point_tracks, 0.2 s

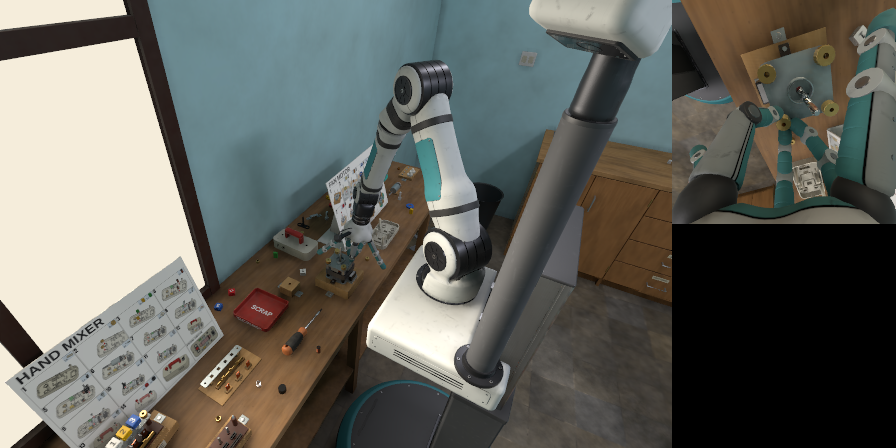R 57 109 1250, -15 80 58, 17 -55 81, 14, tips 0 -15 147, 110 -36 132, 9 11 147, -8 13 147, -110 -36 132. Base. Camera 958, 2 -80 -60
0: (357.7, 226.8, 1.181)
1: (350.6, 257.3, 1.236)
2: (351.9, 251.2, 1.264)
3: (0.000, -0.015, 0.147)
4: (0.110, -0.036, 0.132)
5: (0.009, 0.011, 0.147)
6: (-0.008, 0.013, 0.147)
7: (-0.110, -0.036, 0.132)
base: (0.000, 0.000, 0.000)

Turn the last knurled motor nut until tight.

0: (357.8, 227.9, 1.175)
1: (349.8, 255.9, 1.242)
2: (352.6, 252.8, 1.256)
3: (0.000, -0.004, 0.141)
4: (0.104, -0.034, 0.137)
5: (0.002, 0.003, 0.141)
6: (-0.003, 0.002, 0.141)
7: (-0.104, -0.034, 0.137)
